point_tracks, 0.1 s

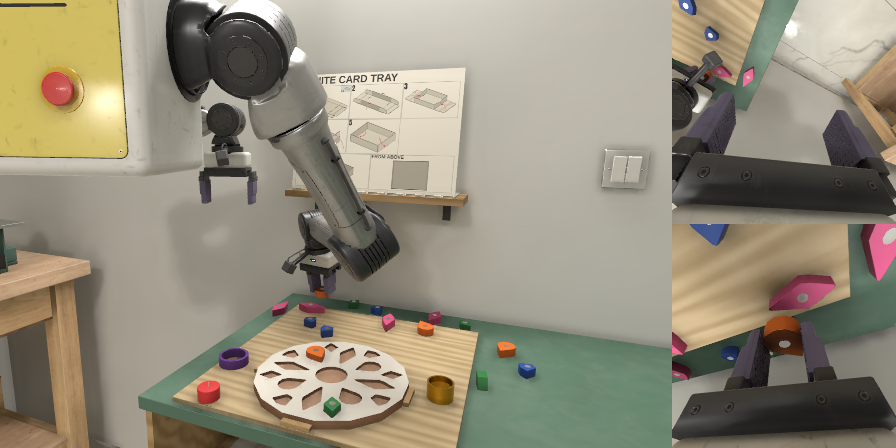R -35 163 1153, 9 94 32, -83 -11 55, 35. L -244 -59 1016, -1 98 18, -100 -2 6, 94. Base. Camera 1290, 1 -98 -18
0: (317.0, 243.0, 1.115)
1: (330.5, 288.0, 1.138)
2: (313.1, 284.0, 1.168)
10: (226.5, 143.7, 0.995)
11: (203.6, 196.5, 1.019)
12: (252.8, 197.5, 1.013)
base: (0.000, 0.000, 0.000)

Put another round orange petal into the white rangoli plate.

0: (312.7, 244.8, 1.063)
1: (321.5, 291.1, 1.092)
2: (315.8, 289.3, 1.105)
10: (226.6, 143.6, 0.995)
11: (203.7, 196.5, 1.019)
12: (252.8, 197.5, 1.013)
